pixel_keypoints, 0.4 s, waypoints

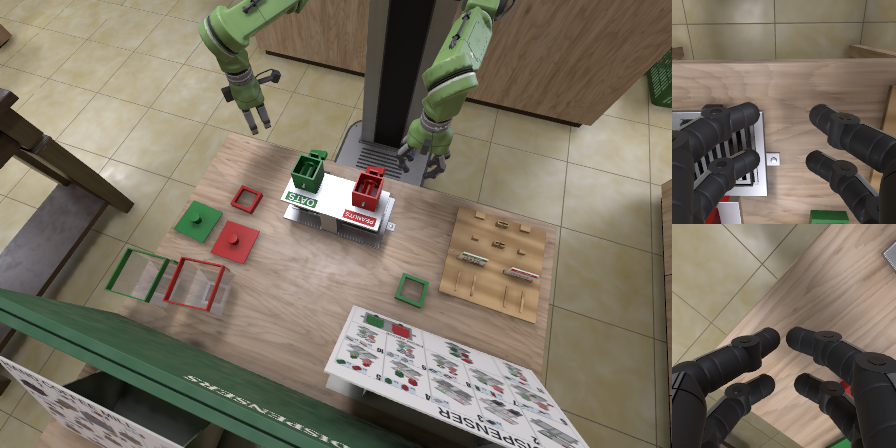R -211 -274 853, 4 41 91, 43 82 -39, 3, tips 18 -10 147, 18 10 147, -18 15 147, -18 -15 147. L 204 -143 773, 3 42 91, 92 34 -18, 33, tips 18 24 147, 18 -24 147, -18 -25 147, -18 24 146. Base. Camera 1575, -4 -40 -91

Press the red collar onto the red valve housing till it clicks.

R409296499420343501423355497m500501500r500499499 L630427542625472536603460538t500500500i500500500m500500500r500500500 B500500500
